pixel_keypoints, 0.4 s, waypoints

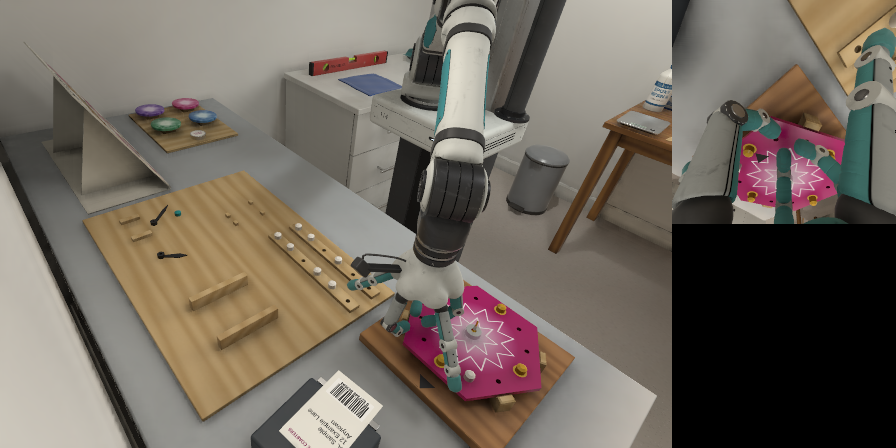R 123 160 647, -8 80 60, 80 -31 52, 24, tips 0 -20 132, 111 -36 131, 12 16 132, -12 16 133, -112 -36 130. Base. Camera 1378, 8 -79 -60

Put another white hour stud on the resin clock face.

R509503658491580655513579629t500500500i503499497m501500500r500500500l500500500 B500500500
